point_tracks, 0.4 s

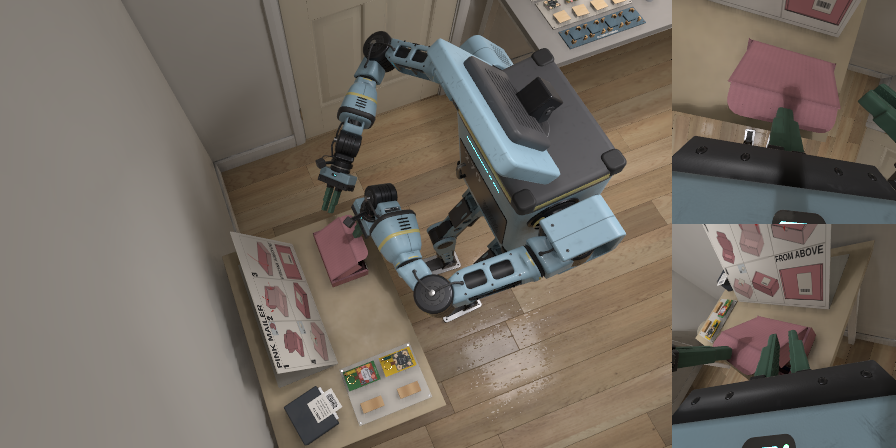R -24 -50 1569, -30 93 20, -78 -36 52, 14. L 65 29 1533, -27 49 83, -37 -85 38, 0. Base. Camera 1576, -5 -38 -92
0: (338.7, 170.3, 1.544)
1: (331.5, 208.9, 1.560)
2: (323.0, 205.2, 1.578)
10: (369.1, 212.3, 1.434)
11: (354.9, 229.6, 1.537)
12: (357.4, 235.2, 1.529)
base: (0.000, 0.000, 0.000)

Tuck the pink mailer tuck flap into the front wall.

0: (327.7, 180.4, 1.534)
1: (337.0, 221.9, 1.533)
2: (311.2, 215.4, 1.588)
